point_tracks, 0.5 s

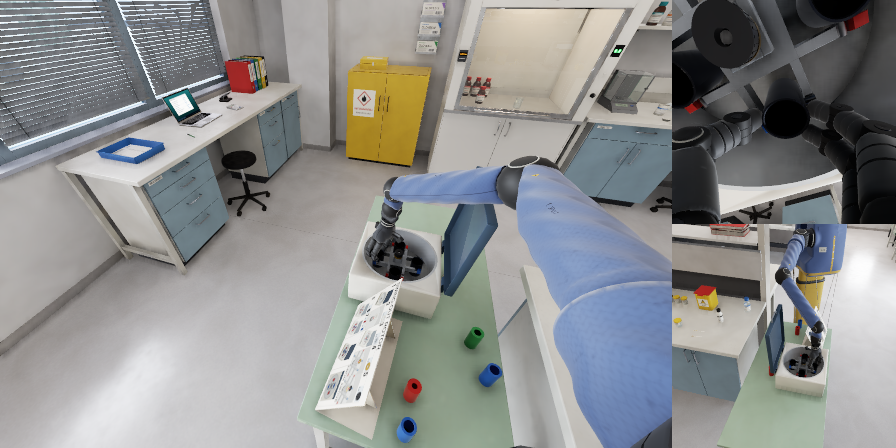R 194 126 1207, -8 71 70, -73 44 -53, 45, tips 0 -34 176, 15 34 178, -15 32 178. Base. Head -11 40. Camera 1021, 0 -76 -65
0: (383.3, 232.6, 1.124)
1: (382.4, 247.3, 1.224)
2: (373.2, 254.3, 1.190)
3: (0.000, -0.034, 0.176)
4: (0.015, 0.034, 0.178)
5: (-0.015, 0.032, 0.178)
base: (0.000, 0.000, 0.000)
head: (-0.192, 0.698)

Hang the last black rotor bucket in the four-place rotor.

0: (383.3, 232.9, 1.125)
1: (383.4, 246.9, 1.229)
2: (372.1, 255.5, 1.187)
3: (0.000, -0.043, 0.177)
4: (0.015, 0.042, 0.178)
5: (-0.015, 0.039, 0.178)
head: (-0.190, 0.698)
